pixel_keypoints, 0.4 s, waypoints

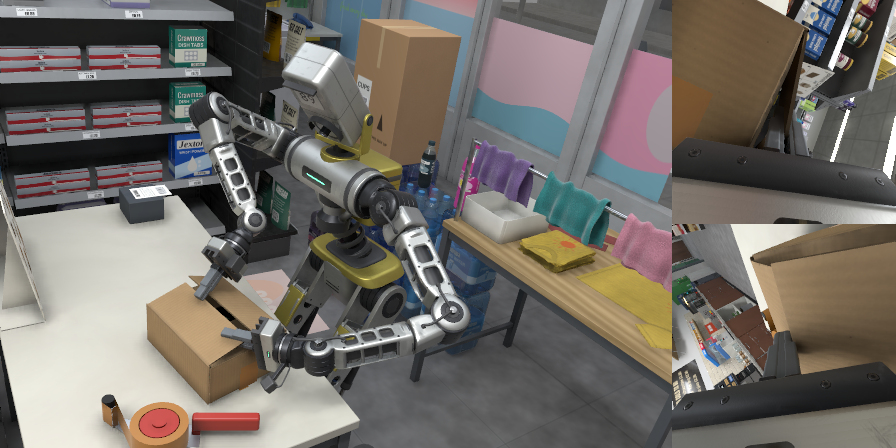R -305 158 1388, -50 78 -38, 35 59 73, 0. L -229 236 1302, -94 -15 31, -6 -81 -59, 3. Base. Camera 956, 12 -88 -46

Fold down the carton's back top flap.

R401541502367598505372606504 L443684495393659504395668501 B500500500
